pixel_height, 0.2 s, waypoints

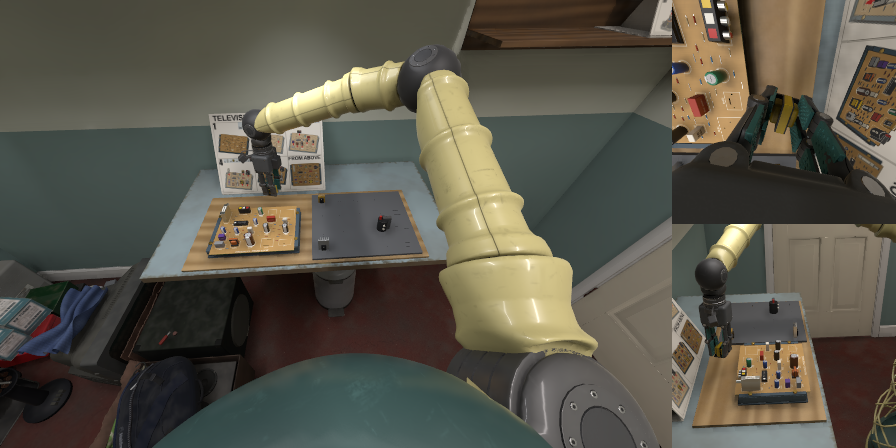R -234 544 712, -1 100 0, 20 0 98, 29. Camera 628, 0 72 70, 100 0 0

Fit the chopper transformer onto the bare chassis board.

R268187112500493500471
